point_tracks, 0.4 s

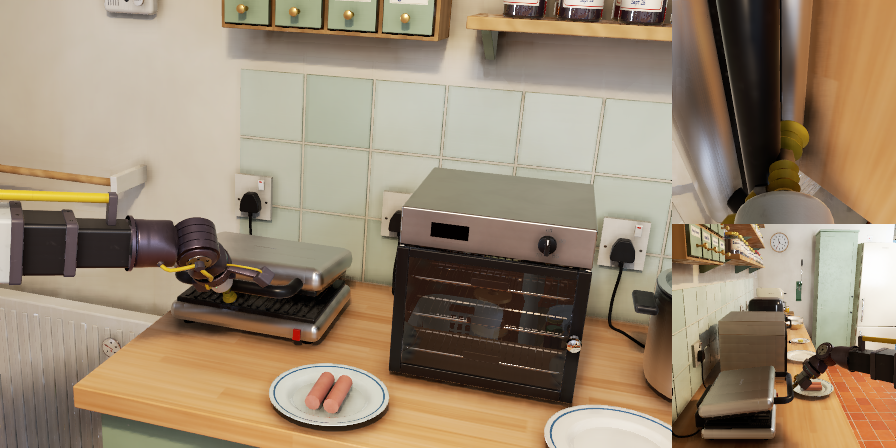R -185 126 1351, 16 49 85, 0 87 -50, 40. Camera 638, 4 -95 -30
0: (209.2, 264.0, 1.249)
1: (231.0, 279.3, 1.366)
2: (228.6, 310.4, 1.336)

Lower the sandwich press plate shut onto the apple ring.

0: (209.6, 281.5, 1.258)
1: (230.3, 298.7, 1.374)
2: (227.4, 329.3, 1.341)
